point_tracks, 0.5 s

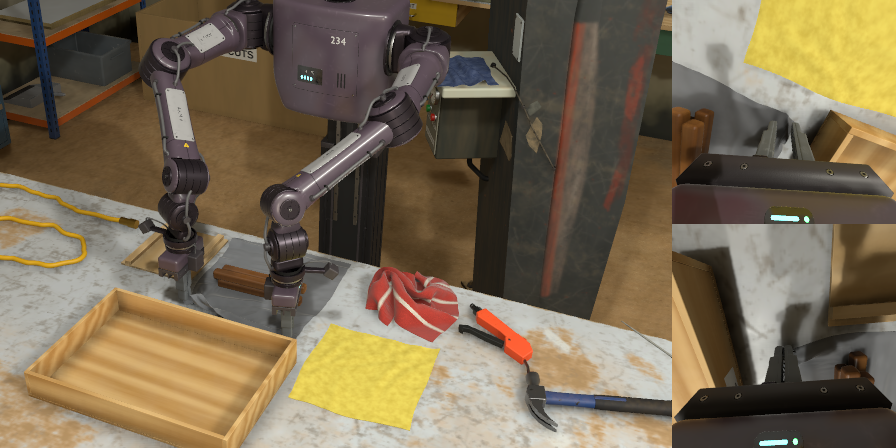R -329 150 1804, -4 85 52, 37 -48 80, 2. L -98 211 1709, -2 84 53, -10 53 -84, 20. Base. Camera 1114, 3 -85 -53
0: (179.8, 245.7, 1.742)
1: (180.7, 294.7, 1.796)
2: (185.9, 289.3, 1.813)
10: (286.5, 278.7, 1.645)
11: (285.6, 332.2, 1.692)
12: (288.4, 319.9, 1.726)
base: (0.000, 0.000, 0.000)

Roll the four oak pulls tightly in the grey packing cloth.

0: (179.9, 245.5, 1.742)
1: (180.7, 294.7, 1.795)
2: (186.1, 289.0, 1.814)
10: (285.4, 288.3, 1.652)
11: (284.9, 341.5, 1.699)
12: (286.8, 329.1, 1.733)
